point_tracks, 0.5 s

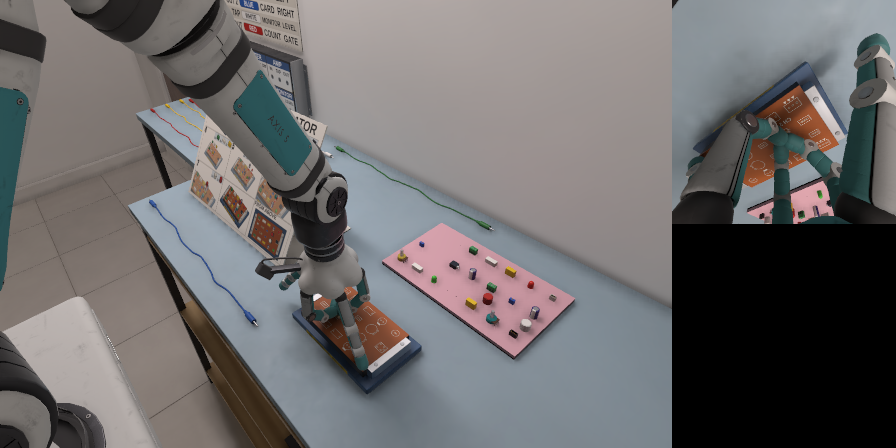R 1 150 733, 11 76 64, 78 -47 42, 0, tips 0 -7 132, 107 -35 134, 6 3 133, -7 4 133, -108 -35 134. Base. Camera 1403, -7 -79 -61
0: (326.5, 261.6, 0.656)
1: (330.7, 314.4, 0.729)
2: (339.8, 307.8, 0.738)
3: (0.000, -0.007, 0.132)
4: (0.107, -0.035, 0.134)
5: (0.006, 0.003, 0.133)
6: (-0.007, 0.004, 0.133)
7: (-0.108, -0.035, 0.134)
base: (0.000, 0.000, 0.000)

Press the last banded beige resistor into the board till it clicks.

0: (325.9, 258.1, 0.651)
1: (329.8, 312.1, 0.723)
2: (339.1, 305.5, 0.731)
3: (0.000, -0.004, 0.132)
4: (0.107, -0.034, 0.134)
5: (0.002, 0.003, 0.133)
6: (-0.003, 0.003, 0.132)
7: (-0.110, -0.035, 0.132)
